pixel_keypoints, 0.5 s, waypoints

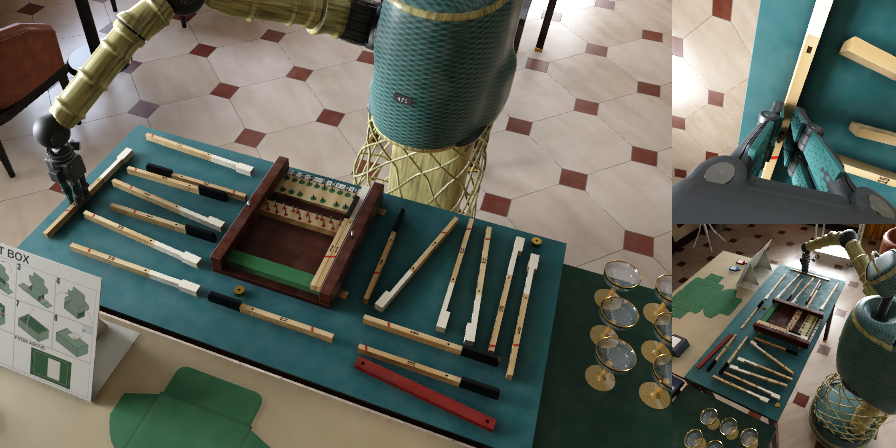R -719 -77 1723, -1 68 74, 92 29 -25, 12. Base. Camera 2050, 2 -68 -73

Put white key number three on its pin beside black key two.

R231408500241455499247458501
